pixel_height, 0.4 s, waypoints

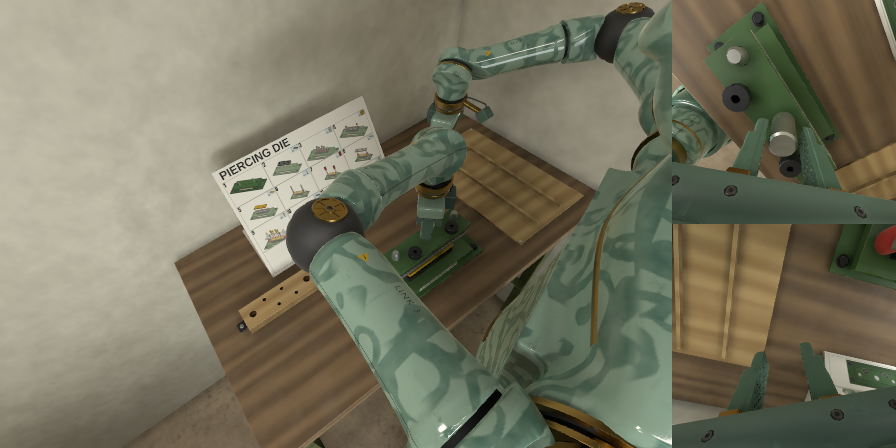R 199 624 697, 0 100 0, -48 0 -88, 35. L 122 624 457, 0 100 0, 20 0 98, 34. Base. Camera 779, -9 79 61, 99 12 0

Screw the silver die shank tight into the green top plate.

R442147155 L426225156500568500466 B500500500
